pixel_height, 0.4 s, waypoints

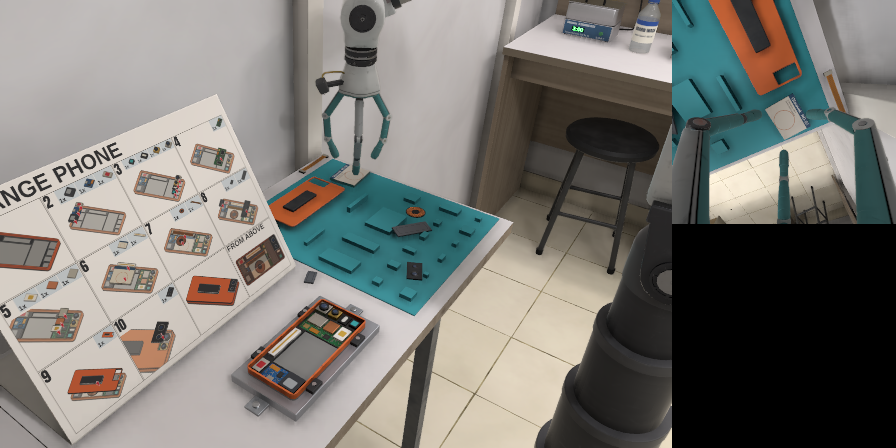R 55 577 1084, 0 100 0, 0 0 100, 77, tips 0 -45 199, 39 23 200, -39 22 199. Base. Camera 626, 1 56 83, 100 -3 0

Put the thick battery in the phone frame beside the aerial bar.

R353171017500500500499t500499500i500500500m500500500 B500500500
